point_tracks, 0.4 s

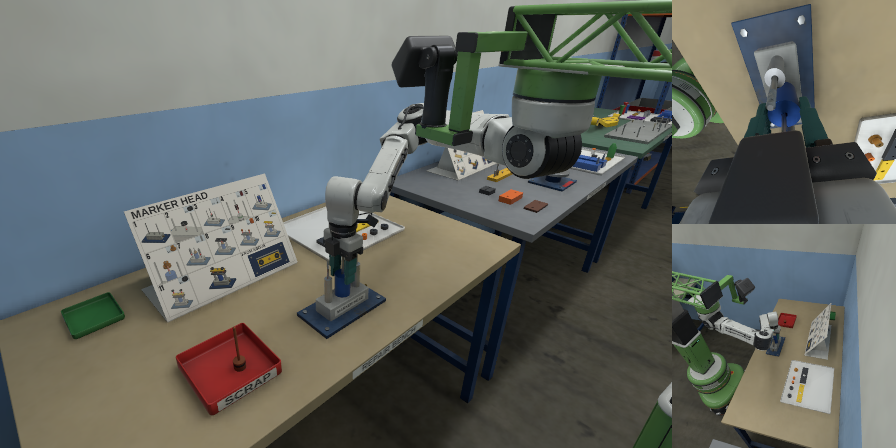R 17 130 1014, 0 89 45, -68 -33 65, 42. Base. Camera 1484, 0 -89 -45
0: (342.0, 232.3, 0.959)
1: (350.0, 278.3, 0.994)
2: (333.4, 268.4, 1.034)
base: (0.000, 0.000, 0.000)

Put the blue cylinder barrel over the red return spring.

0: (341.9, 232.7, 0.960)
1: (351.6, 279.8, 0.991)
2: (331.9, 267.9, 1.039)
